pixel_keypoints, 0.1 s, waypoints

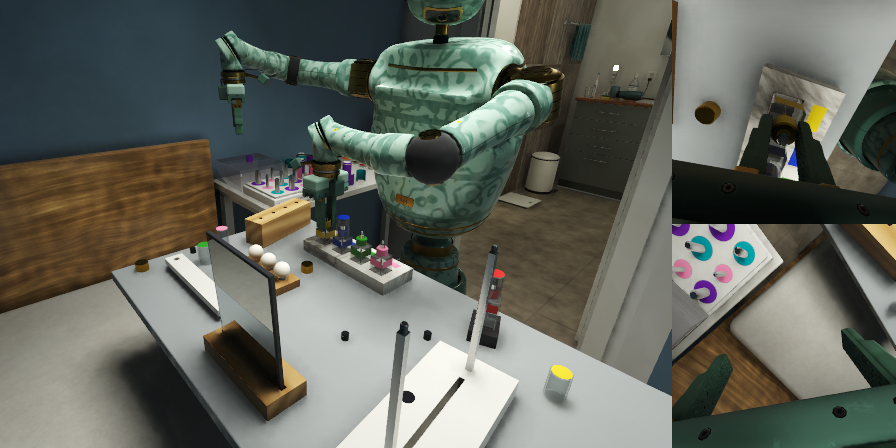R -290 -288 1173, -1 91 41, 28 40 -87, 110. L -25 -7 977, -2 92 40, 68 -28 68, 24. Base. Camera 1275, 2 -91 -41

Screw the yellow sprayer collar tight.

R398289500 L489424500493493490486495510 B500500501
